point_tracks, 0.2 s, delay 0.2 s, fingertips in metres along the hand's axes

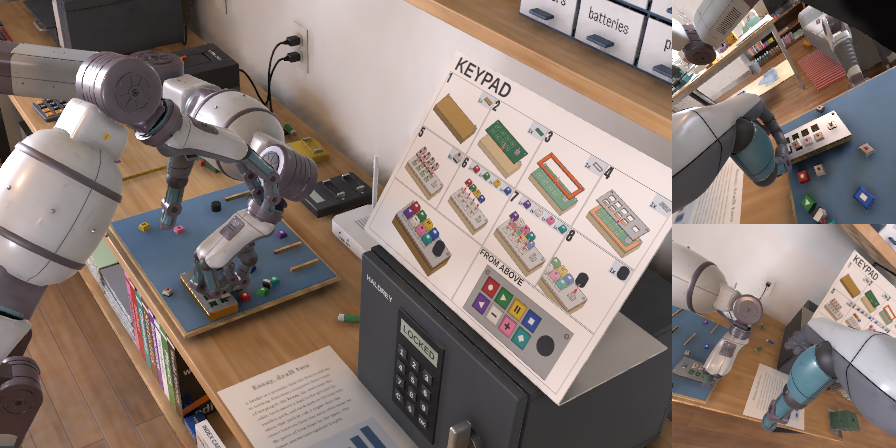R -172 -23 1214, -1 82 57, 92 -22 34, 119, tips 21 -14 152, 30 130 154, 6 130 155. L -196 124 1490, -3 82 57, 80 -32 51, 0, tips 25 -49 133, 28 -68 135, 9 -56 79. Camera 1018, 1 -82 -57
0: (209.7, 134.1, 1.145)
1: (168.3, 217.8, 1.191)
2: (261.2, 197.3, 1.237)
3 thumb: (0.021, -0.014, 0.152)
4 index: (0.030, 0.130, 0.154)
5 middle: (0.006, 0.130, 0.155)
10: (221.3, 238.1, 1.421)
11: (229.3, 291.0, 1.495)
12: (219.5, 295.1, 1.484)
13 thumb: (0.025, -0.049, 0.133)
14 index: (0.028, -0.068, 0.135)
15 middle: (0.009, -0.056, 0.079)

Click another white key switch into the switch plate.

0: (209.7, 134.0, 1.146)
1: (168.4, 217.7, 1.191)
2: (261.3, 197.1, 1.238)
10: (221.5, 241.9, 1.426)
11: (229.5, 294.4, 1.499)
12: (219.8, 298.6, 1.489)
13 thumb: (0.025, -0.054, 0.131)
14 index: (0.029, -0.064, 0.132)
15 middle: (0.009, -0.055, 0.079)
